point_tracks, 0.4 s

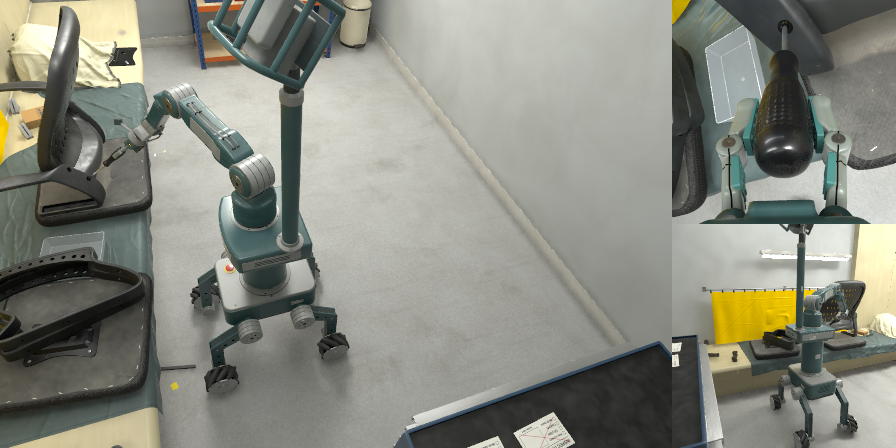R -885 -283 1785, -81 54 23, -4 -44 90, 31. Base. Camera 1569, 9 -65 -75
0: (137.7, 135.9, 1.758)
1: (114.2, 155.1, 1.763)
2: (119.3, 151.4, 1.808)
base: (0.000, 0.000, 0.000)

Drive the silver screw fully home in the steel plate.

0: (139.3, 134.3, 1.758)
1: (117.4, 152.5, 1.776)
2: (119.3, 151.0, 1.794)
